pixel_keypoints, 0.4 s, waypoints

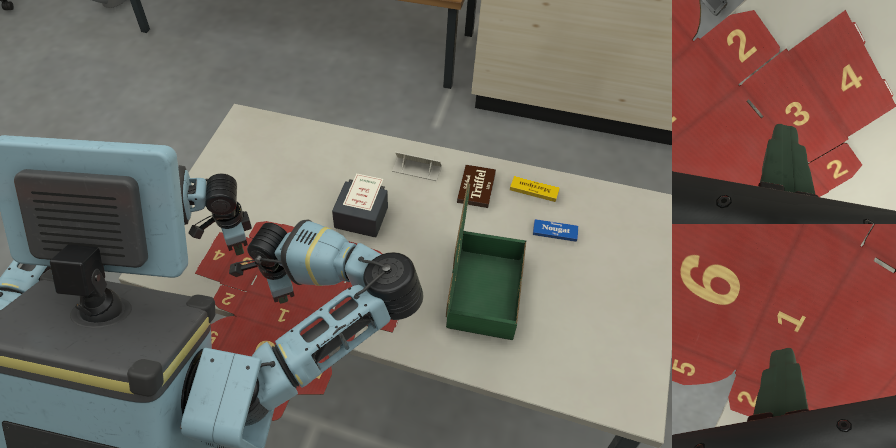R -125 170 1593, 8 61 79, -31 -73 60, 0. L -241 63 1694, 8 62 78, -33 -72 61, 0. Base. Camera 1445, -7 -62 -78

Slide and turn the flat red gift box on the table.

R439565499447613499445602499 L393491499402532499404541499 B514515506
